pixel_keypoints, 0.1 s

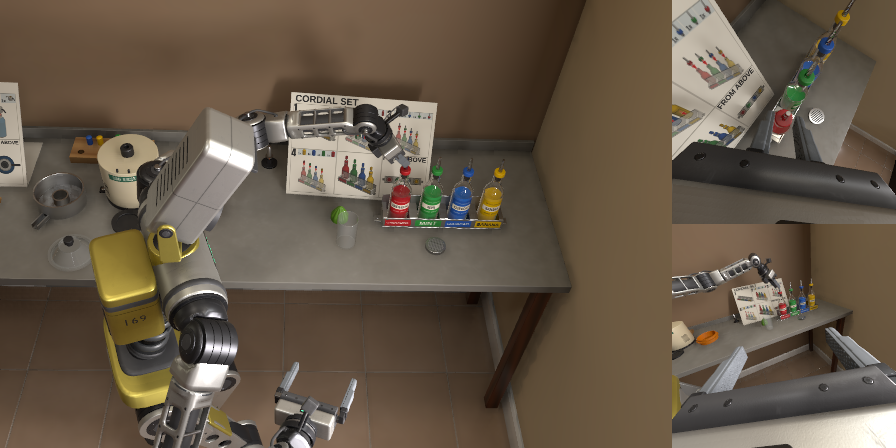R -25 305 1454, 32 -58 75, 95 23 -22, 110. L 178 -176 1972, 50 39 77, 36 72 -60, 27. Base. Camera 1588, 6 -66 -75

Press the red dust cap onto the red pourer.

R465798500 L529355496552396496545380497 B500500500
